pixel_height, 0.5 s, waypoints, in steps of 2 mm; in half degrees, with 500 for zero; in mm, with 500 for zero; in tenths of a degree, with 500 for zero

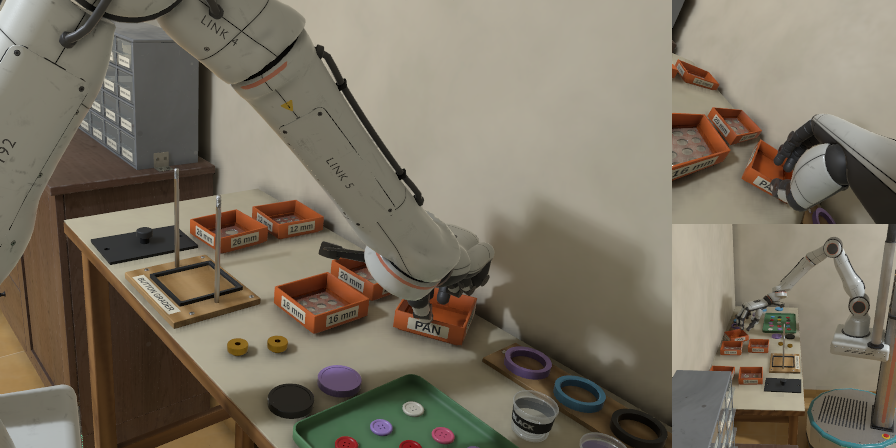R 184 465 860, 17 91 38, 39 -42 82, 22, tips 22 45 177, 34 88 178, 9 88 178, -14 57 94, -30 56 85. Base. Camera 1331, 3 38 93, 100 -9 0

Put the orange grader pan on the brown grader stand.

R428320418500500499501t500500500i500500500m500500500l501500500 B500500500
